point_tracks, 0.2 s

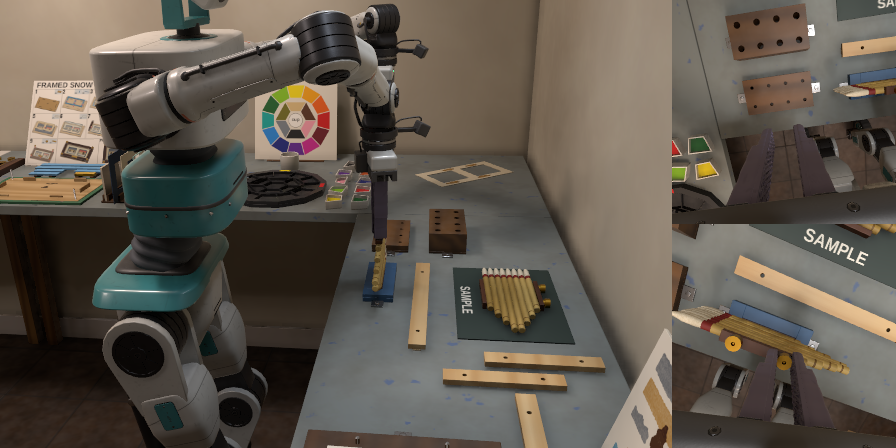R 85 11 1299, 3 93 37, 10 37 -93, 17. L 105 -193 1503, 3 93 37, -13 37 -92, 24. Base. Camera 628, -3 -93 -37
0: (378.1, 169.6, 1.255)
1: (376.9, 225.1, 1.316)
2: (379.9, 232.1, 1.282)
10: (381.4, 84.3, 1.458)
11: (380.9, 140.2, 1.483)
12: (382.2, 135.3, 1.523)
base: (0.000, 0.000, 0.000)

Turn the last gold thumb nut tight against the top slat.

0: (378.0, 169.6, 1.255)
1: (380.0, 226.7, 1.308)
2: (376.8, 230.4, 1.291)
10: (381.5, 84.2, 1.458)
11: (381.0, 140.2, 1.482)
12: (382.3, 135.3, 1.523)
